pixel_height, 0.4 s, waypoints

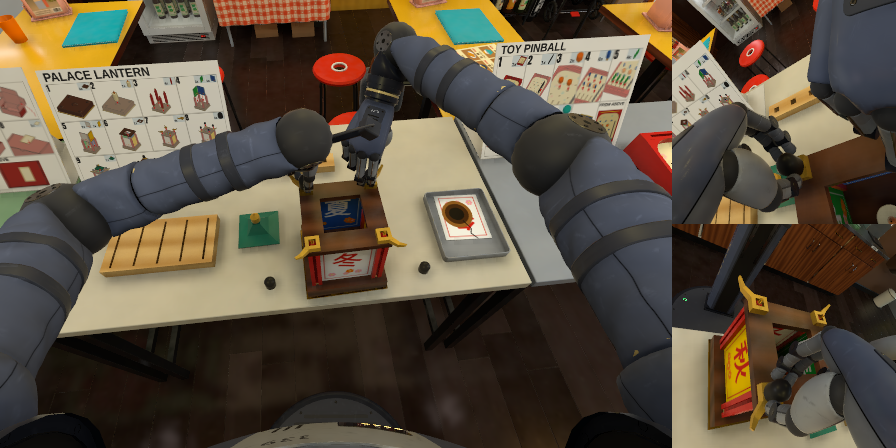R 68 475 438, 0 100 0, -42 0 -91, 20, tips 15 27 125, 24 63 125, 7 63 125, -10 40 66, -21 39 60. L -61 474 421, 0 100 0, 33 0 -94, 20, tips 15 -30 124, 24 -65 125, 6 -65 125, -10 -40 65, -22 -39 59. Base. Head 0 56. Camera 693, 0 83 56, 100 0 0

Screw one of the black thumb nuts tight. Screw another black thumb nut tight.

R370173218500568499483t501513496i499494498m499494498r500500495l500500497 L304180219500568500483t501489498i499506499m500506499r500500496l501499496 B500500500
